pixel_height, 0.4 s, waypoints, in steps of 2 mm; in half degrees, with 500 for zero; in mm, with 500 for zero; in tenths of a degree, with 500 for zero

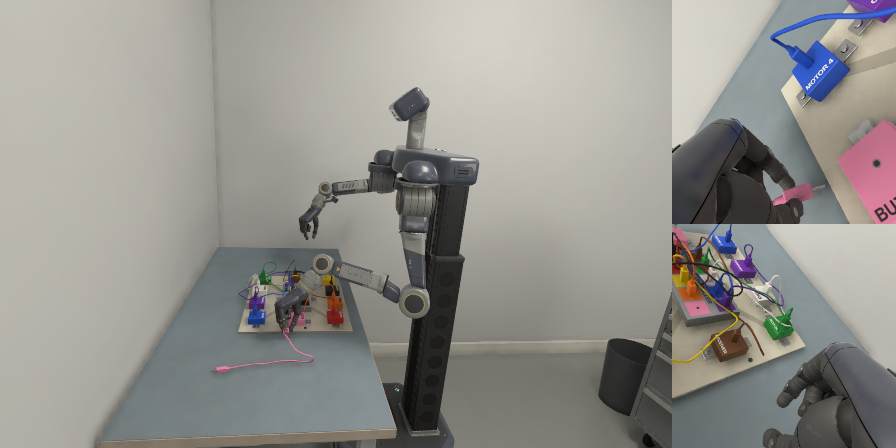R -92 520 1606, 9 99 -11, -75 0 -66, 11, tips 15 29 124, 15 66 125, 6 43 74, -10 40 66, -22 39 60. L -124 645 1027, 3 97 -25, 99 0 10, 2, tips 15 -34 124, 16 -57 126, 6 -44 65, -10 -42 57, -22 -41 53. Base. Camera 1485, 1 27 96, 100 -5 0

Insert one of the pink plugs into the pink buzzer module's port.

R309236482t500500500i500500500m500500500r500500500l500500500 L286321422484500499499t502494499i501506498m500500501r500500500l501500499 B500500500
